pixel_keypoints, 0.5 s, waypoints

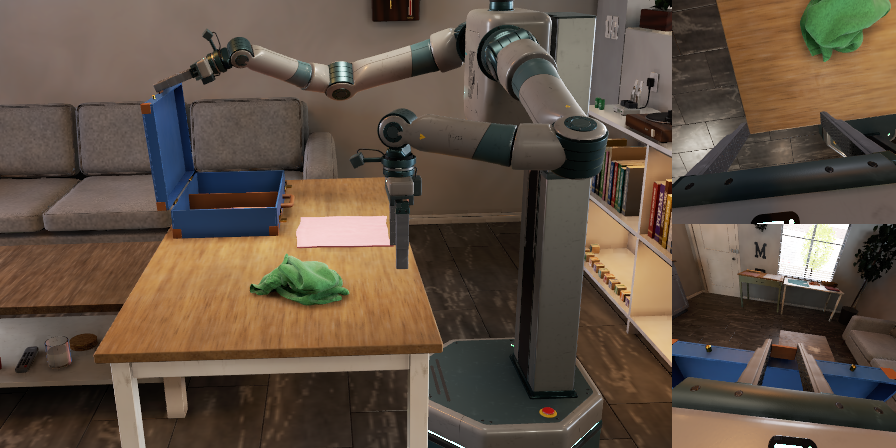R -520 -409 2196, -93 36 10, -2 -32 95, 44. L 131 56 1548, 3 95 32, -2 -32 95, 128. Base. Camera 701, -2 -95 -32

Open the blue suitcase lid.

R351275502312298503316294499 L561456500558520500565558500 B500500500
